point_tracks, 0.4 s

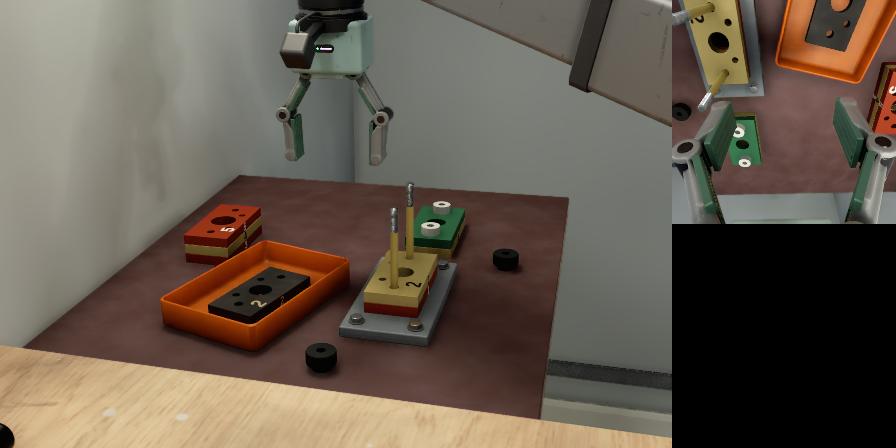R 0 -72 876, 3 93 36, -96 -8 28, 75. Base. Camera 399, -3 -93 -36
0: (330.9, 32.0, 0.833)
1: (380.2, 154.1, 0.863)
2: (290.6, 149.2, 0.889)
base: (0.000, 0.000, 0.000)

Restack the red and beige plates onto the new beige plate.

0: (249.8, 69.0, 0.916)
1: (297.3, 179.2, 0.946)
2: (217.6, 173.9, 0.972)
